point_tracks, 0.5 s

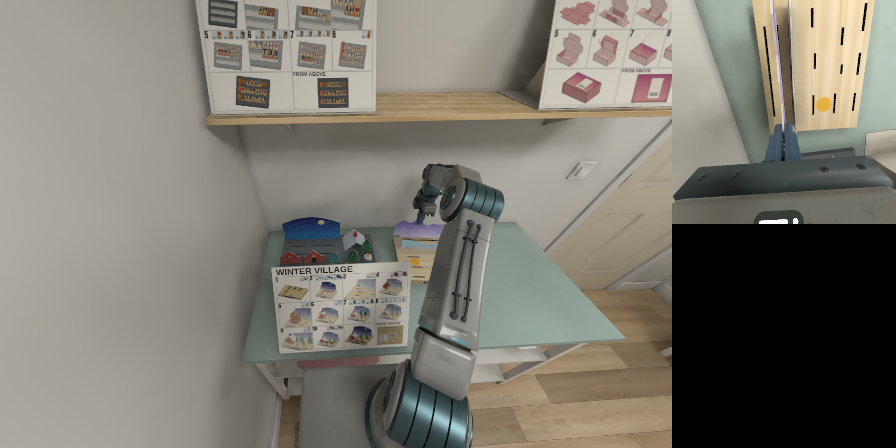R 352 -12 944, 1 73 69, -3 69 -73, 2. Base. Head -3 43. Camera 810, 0 -73 -68
0: (426.3, 197.1, 0.862)
1: (417.9, 218.4, 0.952)
2: (419.1, 221.9, 0.936)
base: (0.000, 0.000, 0.000)
head: (-0.049, 0.751)

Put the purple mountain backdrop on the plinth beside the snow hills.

0: (433.2, 204.8, 0.887)
1: (424.5, 224.9, 0.976)
2: (425.7, 228.1, 0.962)
